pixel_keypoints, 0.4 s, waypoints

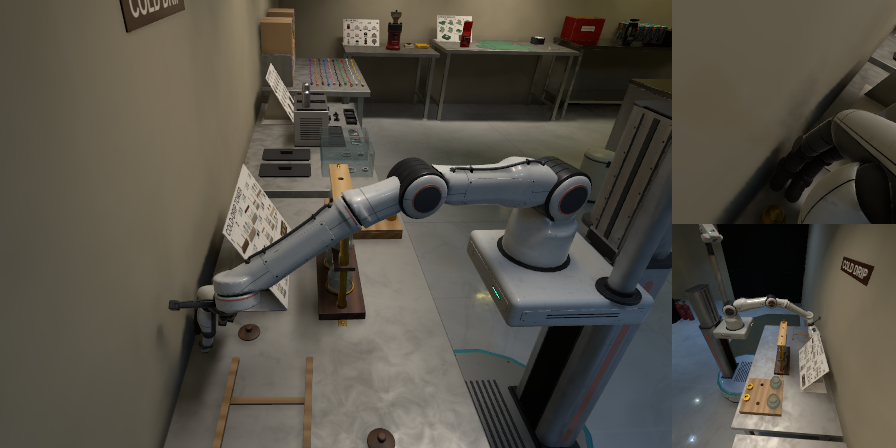R -329 282 1054, -27 86 44, -32 -51 80, 41, tips 21 35 176, 34 98 178, 9 98 178, -14 57 94, -30 55 85. Base. Camera 840, 3 -85 -53

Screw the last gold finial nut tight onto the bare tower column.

R376616506370687502368657508t500500500i500500500m500500500r500500500l500501499
